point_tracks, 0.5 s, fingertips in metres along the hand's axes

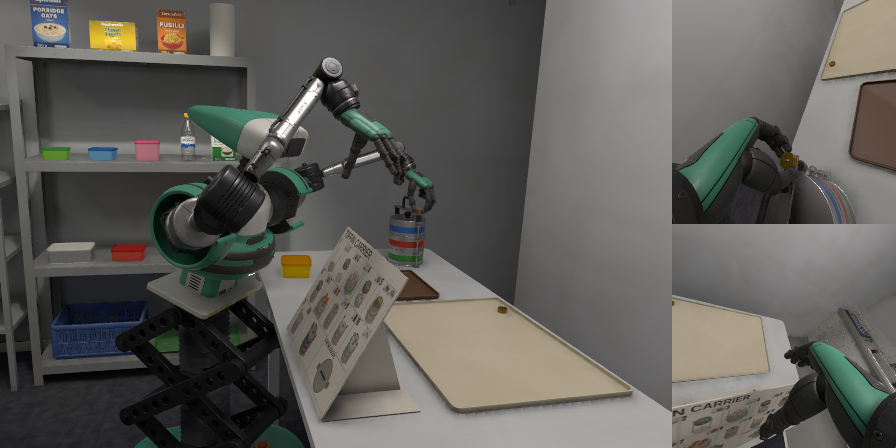R 75 -99 1135, -3 98 21, 92 11 -38, 96, tips 15 -12 123, 21 106 124, 4 106 125, -13 107 122, -28 104 102. L 292 -54 1935, -3 98 21, -87 -13 48, 23, tips 16 -28 124, 24 -66 125, 6 -65 125, -10 -40 58, -22 -41 53. Base. Camera 1312, 3 -98 -21
0: (374.6, 115.1, 1.110)
1: (345.6, 172.5, 1.157)
2: (399.1, 177.0, 1.113)
3 thumb: (0.015, -0.012, 0.123)
4 index: (0.021, 0.106, 0.124)
5 middle: (0.004, 0.106, 0.125)
6 ring: (-0.013, 0.107, 0.122)
7 little: (-0.028, 0.104, 0.102)
10: (420.8, 173.3, 1.910)
11: (412.9, 206.8, 1.946)
12: (424.3, 208.3, 1.925)
13 thumb: (0.016, -0.028, 0.124)
14 index: (0.024, -0.066, 0.125)
15 middle: (0.006, -0.065, 0.125)
16 ring: (-0.010, -0.040, 0.058)
17 little: (-0.022, -0.041, 0.053)
base: (0.000, 0.000, 0.000)

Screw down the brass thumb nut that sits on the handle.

0: (374.0, 115.0, 1.109)
1: (345.1, 172.5, 1.157)
2: (398.6, 176.9, 1.113)
10: (420.6, 173.2, 1.907)
11: (413.5, 207.9, 1.922)
12: (422.9, 207.1, 1.944)
13 thumb: (0.015, -0.029, 0.124)
15 middle: (0.006, -0.067, 0.125)
16 ring: (-0.010, -0.040, 0.066)
17 little: (-0.021, -0.039, 0.060)
